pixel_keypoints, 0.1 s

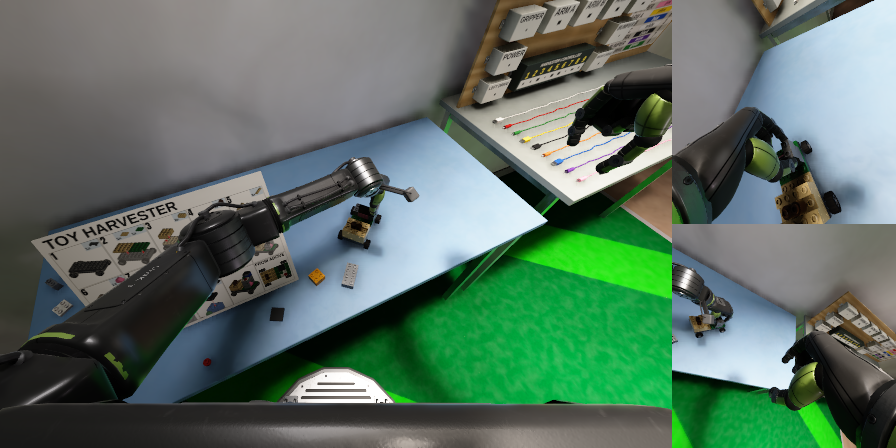R 358 -104 376, 0 59 81, -17 -79 58, 27, tips 15 17 124, 15 76 125, 6 43 74, -10 41 66, -21 39 60. L 112 -51 750, 1 59 81, -40 74 -54, 15, tips 15 -26 124, 16 -67 125, 7 -45 63, -10 -43 56, -22 -41 51. Base. Head 0 54. Camera 1418, 0 -59 -81

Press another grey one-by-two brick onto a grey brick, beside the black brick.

R839249500765407496739372503t500500500i500500500m500500499r500500499l501500500 L542425501536476507538468496t501485496i502514496m500500500r500500500l501501501 B500500500
